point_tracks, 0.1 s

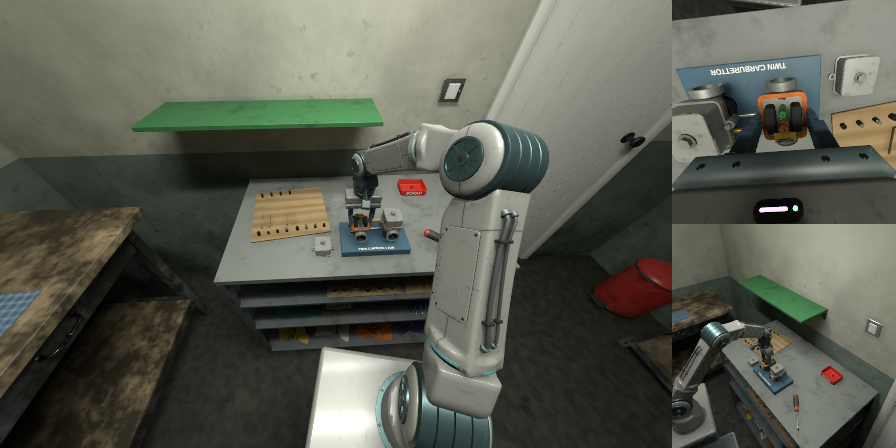R 85 -15 781, 0 69 72, -100 4 -4, 58. Camera 671, 0 -69 -72
0: (362.6, 191.4, 0.695)
1: (370.6, 218.4, 0.783)
2: (348.3, 219.1, 0.780)

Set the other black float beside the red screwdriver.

0: (362.6, 191.1, 0.695)
1: (370.2, 218.3, 0.783)
2: (348.8, 219.0, 0.780)
